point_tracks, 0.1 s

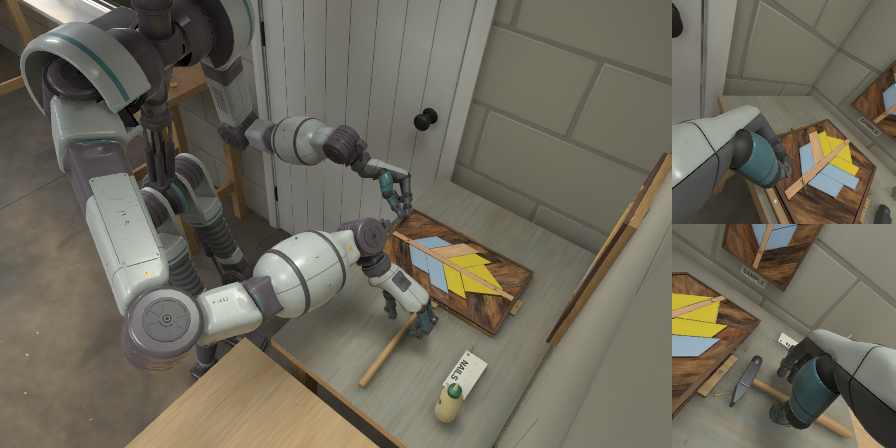R 164 227 1159, 4 73 68, 78 40 -48, 46, tips 22 21 153, 34 87 155, 9 88 155. L 186 -35 1372, 27 96 -11, -87 20 -44, 0, tips 21 -50 152, 25 -67 156, 9 -54 88. Base. Camera 1897, 3 -69 -73
0: (408.3, 287.0, 1.077)
1: (393.5, 313.0, 1.175)
2: (417.3, 327.0, 1.143)
3: (0.022, 0.021, 0.153)
4: (0.034, 0.087, 0.155)
5: (0.009, 0.088, 0.155)
10: (389.8, 169.6, 1.385)
11: (399.3, 211.2, 1.368)
12: (405.2, 209.8, 1.377)
13: (0.021, -0.050, 0.152)
14: (0.025, -0.067, 0.156)
15: (0.009, -0.054, 0.088)
base: (0.000, 0.000, 0.000)

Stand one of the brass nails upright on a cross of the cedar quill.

0: (410.1, 279.1, 1.057)
1: (396.0, 307.0, 1.153)
2: (417.9, 319.8, 1.124)
3: (0.022, 0.028, 0.153)
5: (0.008, 0.088, 0.155)
10: (389.6, 169.5, 1.385)
11: (399.1, 211.1, 1.368)
12: (405.0, 209.7, 1.377)
13: (0.021, -0.053, 0.152)
14: (0.025, -0.064, 0.155)
